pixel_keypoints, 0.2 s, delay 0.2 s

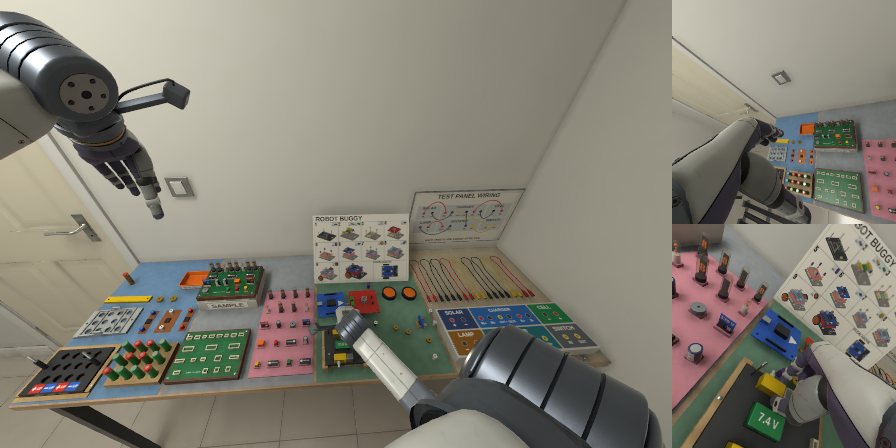R 21 366 767, -1 82 57, -6 -57 82, 7, tips 15 31 124, 15 61 126, 7 45 63, -10 43 56, -22 41 51. L -335 -46 413, 0 82 57, 61 46 -65, 96, tips 15 12 123, 21 -106 124, 4 -106 125, -13 -107 122, -28 -104 102. Base. Camera 788, 0 -82 -57

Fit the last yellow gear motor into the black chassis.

R506626500505665494505650505t500499500i500505500m500500502r500498502l501499502 L283359500 B500500500
